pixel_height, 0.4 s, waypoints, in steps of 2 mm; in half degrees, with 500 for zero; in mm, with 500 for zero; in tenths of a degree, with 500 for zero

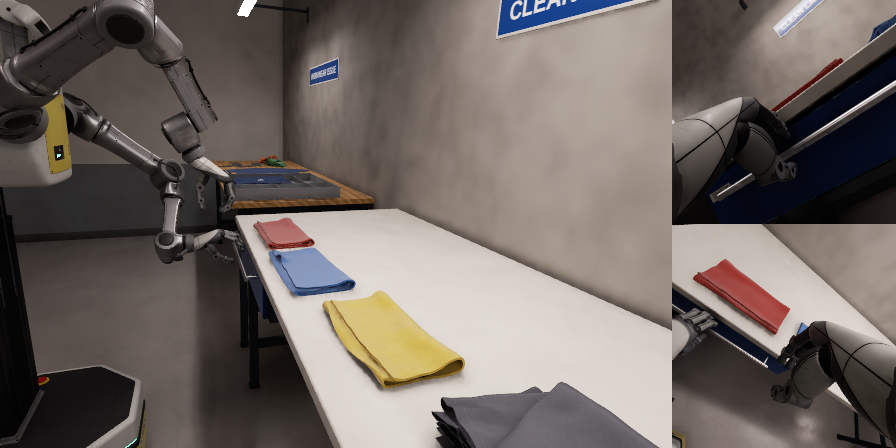R -353 254 1165, -13 99 -5, 93 14 33, 35, tips 14 26 134, 25 76 135, 6 77 135, -11 77 131. L -345 472 1388, 72 64 26, -60 77 -22, 37, tips 14 -24 134, 25 -77 136, 7 -78 135, -11 -78 132. Base. Camera 1227, 1 24 97, 100 -3 0

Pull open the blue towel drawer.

R212206486500500500499t500500500r500500500 L238256371500500500499t500500500i500501499
